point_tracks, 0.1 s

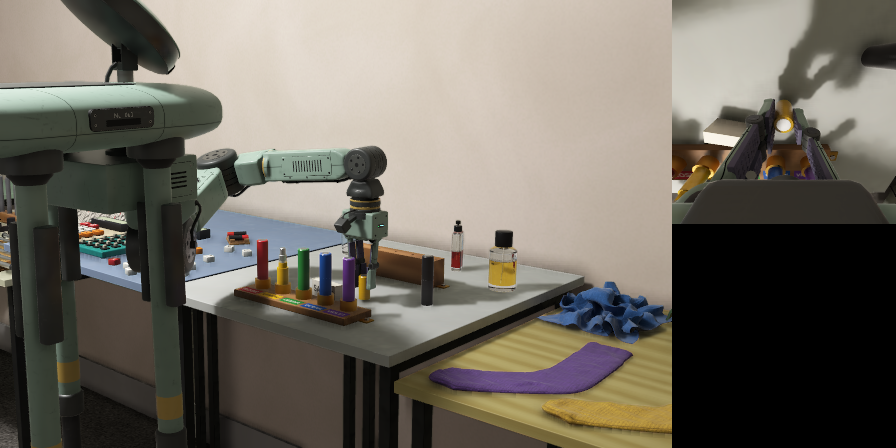R 60 116 1814, 0 98 19, 74 13 -65, 22. Base. Camera 512, 0 -98 -19
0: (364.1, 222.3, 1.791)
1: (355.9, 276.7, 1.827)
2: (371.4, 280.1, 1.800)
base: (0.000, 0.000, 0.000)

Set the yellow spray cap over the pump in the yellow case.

0: (356.9, 208.4, 1.786)
1: (352.7, 264.0, 1.816)
2: (360.4, 265.6, 1.802)
